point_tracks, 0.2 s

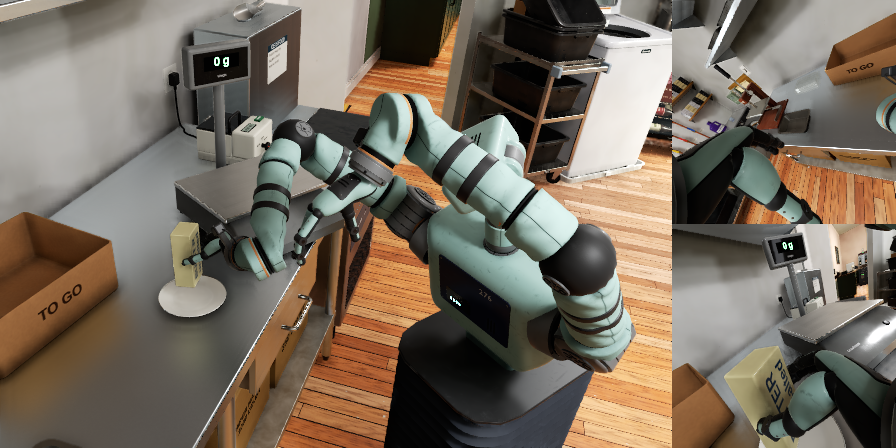R -287 58 1142, -91 32 25, 8 -45 89, 52, tips 12 8 105, 17 72 106, 3 73 105. L -12 30 821, -7 85 53, 82 -25 52, 81, tips 13 10 103, 18 -89 104, 3 -90 105. Camera 1701, 8 -85 -53
0: (244.1, 233.1, 1.112)
1: (186.0, 261.2, 1.110)
2: (197.0, 243.4, 1.174)
3: (0.012, 0.008, 0.105)
4: (0.017, 0.072, 0.106)
5: (0.003, 0.073, 0.105)
10: (332.5, 169.5, 0.758)
11: (354.6, 234.9, 0.847)
12: (296.9, 254.0, 0.795)
13: (0.013, 0.010, 0.103)
14: (0.018, -0.089, 0.104)
15: (0.003, -0.090, 0.105)

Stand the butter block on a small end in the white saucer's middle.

0: (245.7, 233.4, 1.122)
1: (190.6, 262.3, 1.126)
2: (197.2, 246.4, 1.175)
3: (0.014, 0.020, 0.104)
4: (0.018, 0.064, 0.105)
5: (0.004, 0.068, 0.104)
10: (333.0, 169.5, 0.758)
11: (354.9, 234.9, 0.847)
12: (297.3, 254.0, 0.795)
